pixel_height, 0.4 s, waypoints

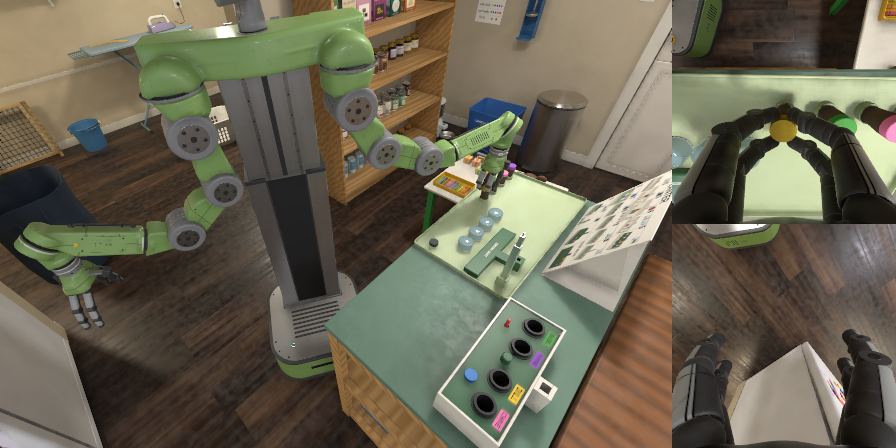R -728 746 516, 0 100 0, 13 0 -99, 126, tips 18 -74 147, 18 74 147, -18 74 147, -18 -74 147. L 520 785 982, 0 100 0, 74 0 67, 6, tips 19 10 146, 18 -12 146, -18 -12 146, -18 11 146. Base. Camera 853, -5 69 72, 100 8 0

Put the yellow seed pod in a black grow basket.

Rm500500500r500500500 L489181112500499500494t500496499i500505498m500504499r500497499 B500500500
